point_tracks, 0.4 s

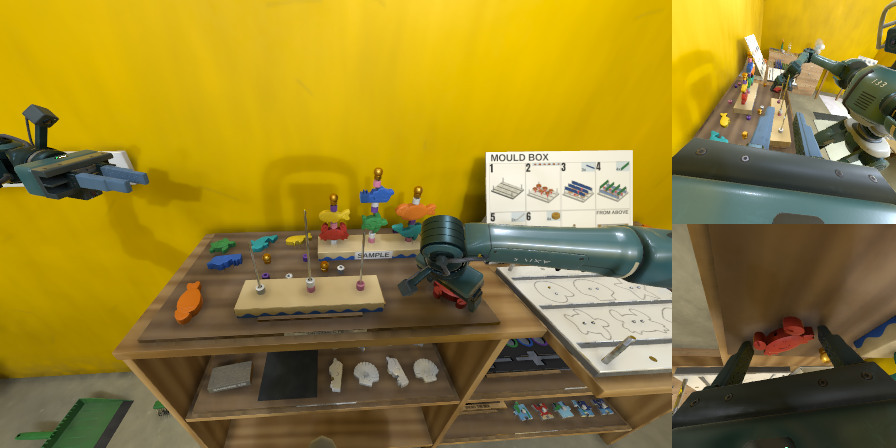R 254 147 496, 42 59 69, -55 -43 71, 90. L -357 -74 390, 99 16 3, -6 52 -85, 27. Base. Camera 410, 0 -86 -52
0: (445.2, 264.1, 0.413)
1: (474.3, 306.7, 0.457)
2: (428.5, 274.5, 0.535)
10: (59.2, 168.8, 0.386)
11: (118.0, 185.8, 0.370)
12: (140.8, 176.0, 0.410)
base: (0.000, 0.000, 0.000)

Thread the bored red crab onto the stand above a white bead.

0: (445.2, 264.1, 0.413)
1: (473.0, 305.8, 0.459)
2: (429.4, 275.2, 0.533)
